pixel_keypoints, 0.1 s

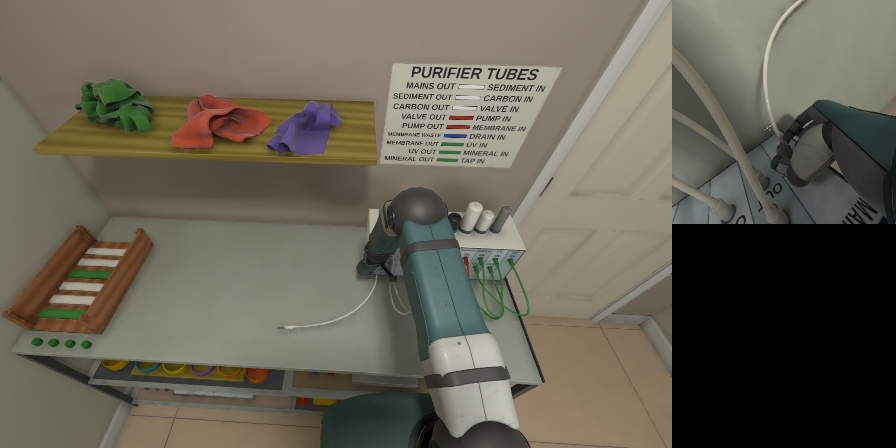R 149 162 1089, 55 16 82, -80 37 47, 0, tips 19 38 105, 19 54 107, 7 44 63. Base. Head 2 48. Camera 1794, 0 -67 -74

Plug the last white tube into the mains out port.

R524563500542563500538566500t500502499i500500498m499500506 B500500500
